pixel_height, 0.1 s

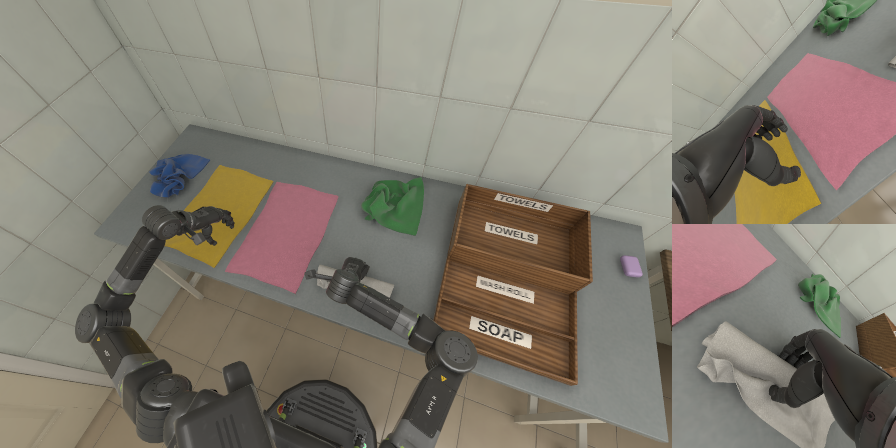R -26 994 416, 0 100 -1, 30 1 95, 45, tips 15 17 124, 21 76 125, 4 77 125, -12 74 122, -28 76 109. L -432 858 527, 0 100 0, -54 0 -84, 59, tips 15 -10 125, 21 -84 125, 4 -84 125, -13 -85 122, -28 -87 109. Base. Camera 1010, -6 84 54, 100 7 0

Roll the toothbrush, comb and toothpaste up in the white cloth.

R350278017500500500492t500503500i500495500m500495500r500494500l500495500 L221232153500500500501t500500500i500500500m500500500r500500500l500500500 B500500500
